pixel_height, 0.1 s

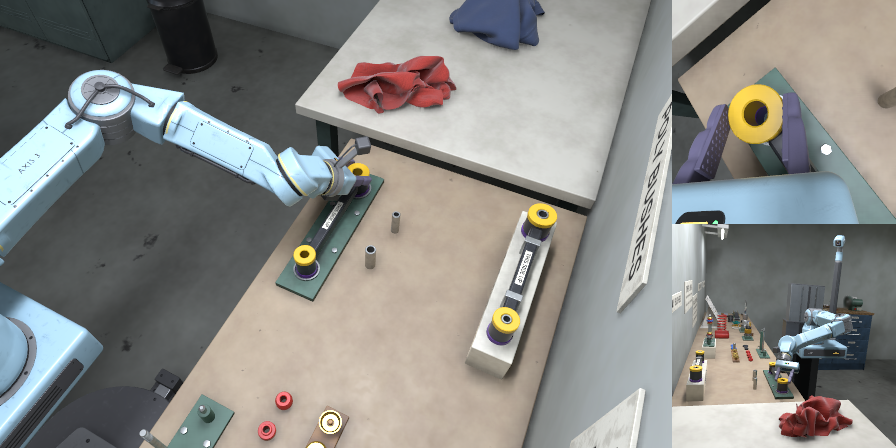R 26 776 682, 67 58 46, 56 2 -83, 46. Camera 843, -3 80 59, 100 4 0

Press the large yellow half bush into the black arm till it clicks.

R363182053499500501491
